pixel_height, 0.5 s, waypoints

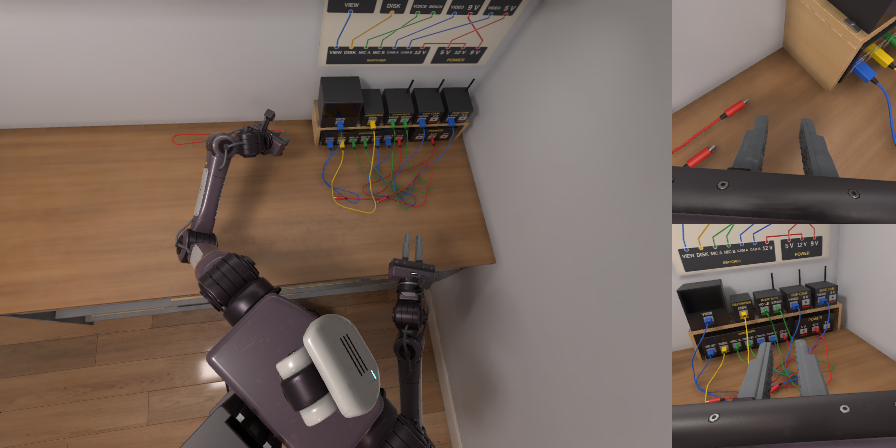R 323 889 273, 15 9 98, 99 -1 -15, 20. L -51 1046 659, 42 71 57, 81 0 -59, 29. Base. Camera 1149, 12 94 32, 99 -12 0

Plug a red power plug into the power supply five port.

L271122073500546500500 B500500500
